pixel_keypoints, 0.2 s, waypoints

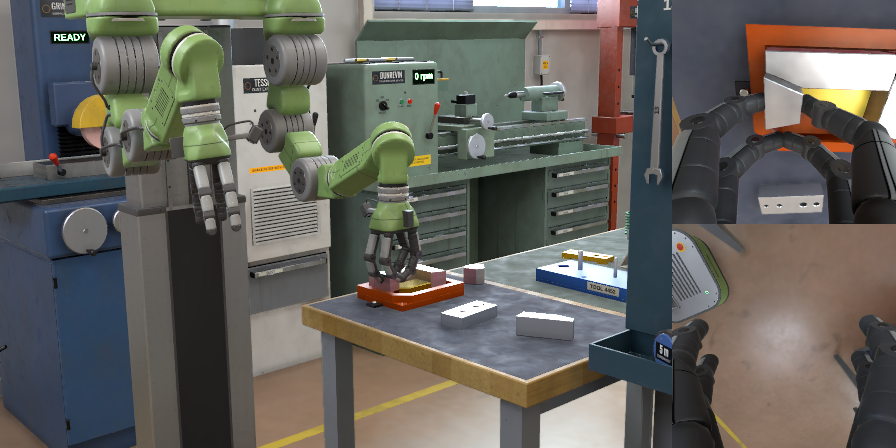R -185 -7 1351, 13 98 15, 26 11 -96, 126, tips 18 -74 147, 18 74 147, -18 74 147, -18 -74 147. L 114 101 1686, 3 98 19, 78 -14 61, 23, tips 18 19 146, 18 -21 146, -18 -5 141, -18 5 141. Base. Camera 476, -3 -98 -19

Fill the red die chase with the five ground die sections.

R369378500 L556490501562578498552582503t500466480i501548469m500530479r500470479 B500500500
